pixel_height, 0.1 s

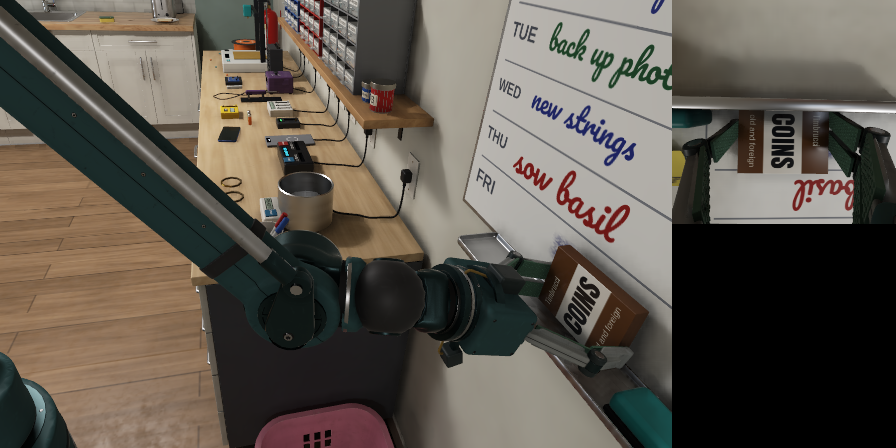R 353 415 444, 93 29 25, -26 0 97, 139. Camera 676, 3 54 84, 100 -5 0

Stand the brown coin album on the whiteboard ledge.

R575316257500500501490
